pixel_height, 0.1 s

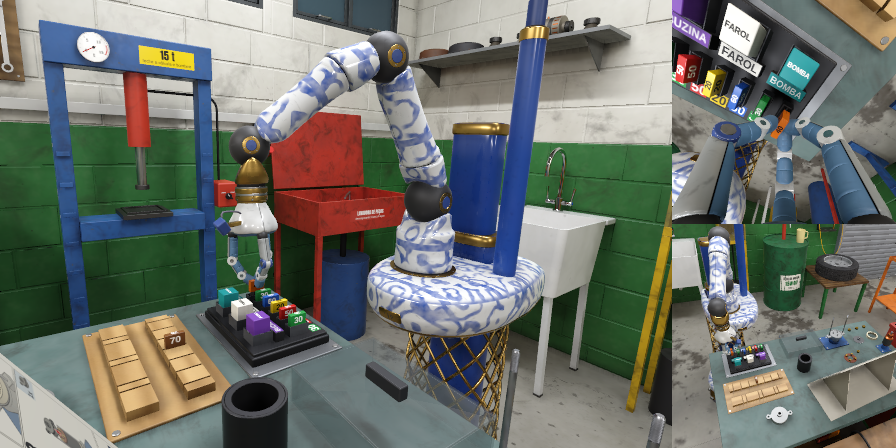R -147 266 721, 5 100 -7, -60 8 80, 4, tips 0 -16 146, 5 5 145, -6 5 144. Base. Camera 335, 1 21 98, 100 -3 0

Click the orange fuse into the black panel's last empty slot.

R254276074500500500496t500510495i489493492m510493493 B500500500
